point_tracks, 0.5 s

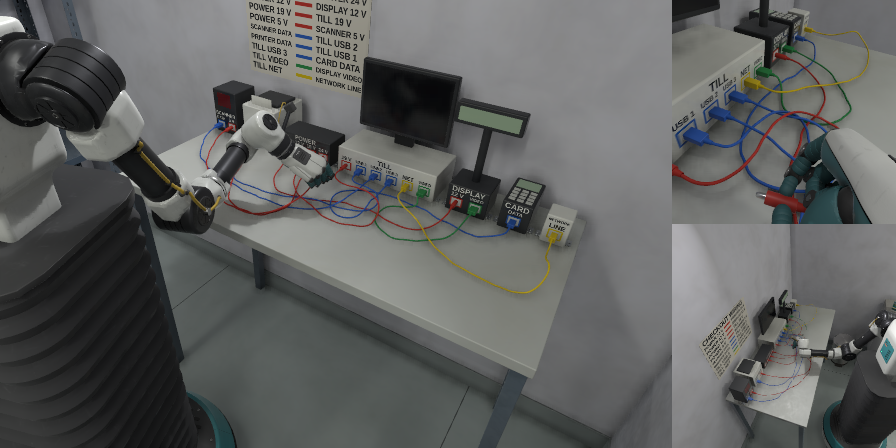R -44 -119 1251, 20 47 86, 88 30 -37, 1, tips 17 35 106, 19 56 108, 7 45 63, -10 43 56, -22 42 51. Base. Camera 695, 3 -81 -59
0: (307.8, 152.4, 1.148)
1: (315.6, 178.2, 1.254)
2: (322.2, 180.2, 1.247)
3: (0.017, 0.035, 0.106)
4: (0.019, 0.056, 0.108)
5: (0.007, 0.045, 0.063)
6: (-0.010, 0.043, 0.056)
7: (-0.022, 0.042, 0.051)
base: (0.000, 0.000, 0.000)

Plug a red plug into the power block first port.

0: (311.9, 165.0, 1.072)
1: (327.0, 193.2, 1.172)
2: (332.2, 196.5, 1.160)
3: (0.019, 0.049, 0.098)
4: (0.022, 0.041, 0.099)
5: (0.007, 0.044, 0.064)
7: (-0.022, 0.041, 0.051)
